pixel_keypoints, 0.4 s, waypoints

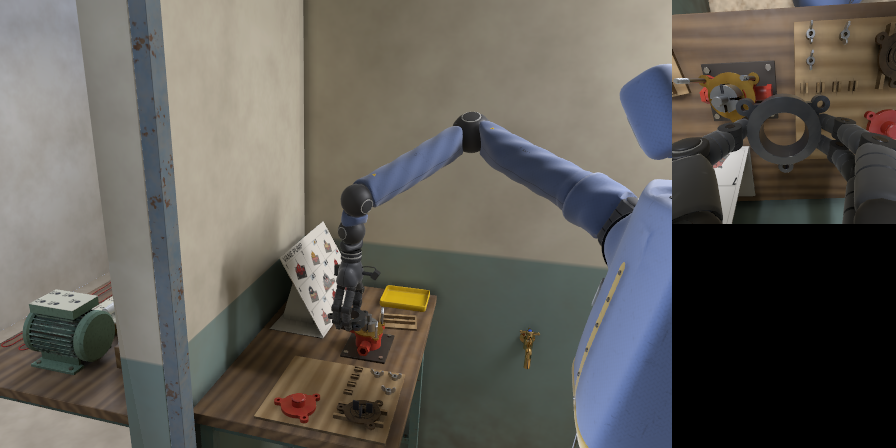R 41 270 1561, -1 95 30, -38 28 -88, 83, tips 0 -54 177, 15 51 178, -15 51 178. Base. Camera 882, 1 -95 -30

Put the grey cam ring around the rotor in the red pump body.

R533563553536608547528625557t500529495i500475496m500474496 B500500500
